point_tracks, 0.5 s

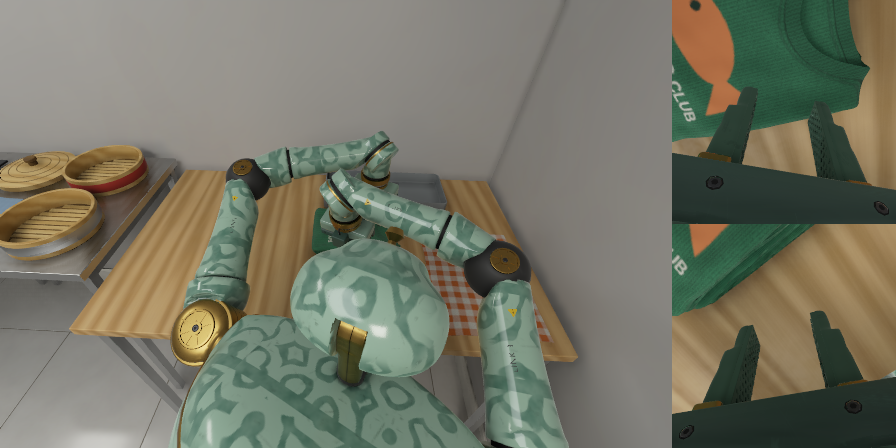R 34 64 761, 10 59 80, 88 32 -34, 40. L 96 -16 847, 2 69 72, 88 33 -34, 41. Base. Camera 700, 1 -74 -68
0: (345.7, 219.9, 0.665)
1: (338.1, 245.0, 0.772)
2: (360.4, 253.7, 0.751)
10: (373.7, 182.1, 0.760)
11: (381.0, 220.7, 0.836)
12: (360.4, 213.4, 0.857)
base: (0.000, 0.000, 0.000)

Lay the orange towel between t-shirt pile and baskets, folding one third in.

0: (345.8, 219.8, 0.666)
1: (338.2, 245.0, 0.772)
2: (360.5, 253.6, 0.752)
10: (373.7, 182.1, 0.761)
11: (381.0, 220.7, 0.837)
12: (360.4, 213.4, 0.858)
base: (-0.027, 0.022, -0.092)
